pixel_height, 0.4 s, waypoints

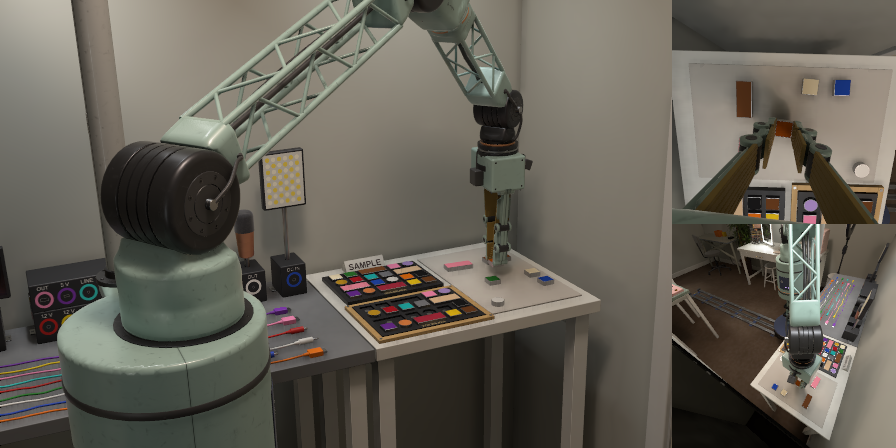R 339 737 1943, 0 100 1, 26 1 -97, 27. Base. Camera 795, -1 32 95, 100 4 0

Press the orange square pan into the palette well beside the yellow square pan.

R465271061499493501491 B500500500
